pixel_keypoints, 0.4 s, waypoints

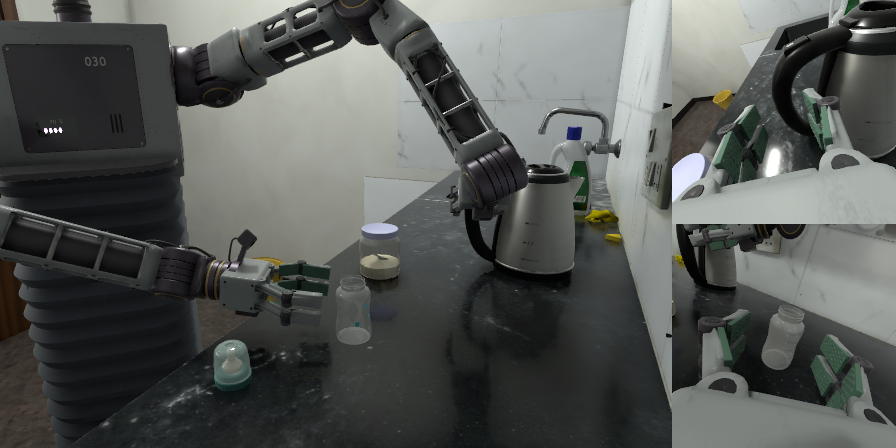R -26 110 705, 99 13 -7, -10 30 -95, 89. L 276 -42 893, 18 13 97, 98 3 -19, 58. Camera 377, -3 -96 -29

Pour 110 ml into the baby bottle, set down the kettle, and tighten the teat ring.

R431601497508594498502644497 L641455555653472549615471548
